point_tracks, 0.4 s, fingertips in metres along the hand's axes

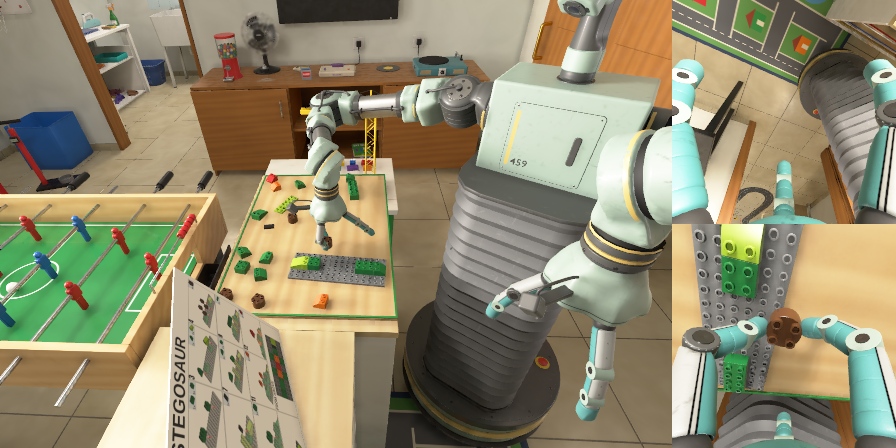R -16 44 972, 4 78 62, 44 -58 69, 92, tips 0 -25 147, 21 13 146, -98 56 127. L 280 146 444, 5 78 62, -78 -36 51, 142, tips 0 82 147, 71 -41 147, -71 -41 147. Base. Camera 708, -5 -78 -62
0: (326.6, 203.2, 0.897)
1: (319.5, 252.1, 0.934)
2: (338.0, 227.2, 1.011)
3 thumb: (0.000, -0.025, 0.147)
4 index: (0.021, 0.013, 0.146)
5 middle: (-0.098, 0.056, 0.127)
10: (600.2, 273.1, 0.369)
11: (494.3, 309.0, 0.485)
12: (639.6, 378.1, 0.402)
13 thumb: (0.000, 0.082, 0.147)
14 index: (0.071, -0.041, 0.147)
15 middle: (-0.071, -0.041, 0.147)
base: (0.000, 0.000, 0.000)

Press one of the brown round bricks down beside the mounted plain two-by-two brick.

0: (327.1, 213.9, 0.898)
1: (322.1, 260.8, 0.938)
2: (336.5, 238.1, 1.007)
3 thumb: (0.000, -0.018, 0.144)
4 index: (0.016, 0.006, 0.143)
10: (600.0, 272.5, 0.370)
11: (494.2, 308.5, 0.486)
12: (639.3, 377.5, 0.403)
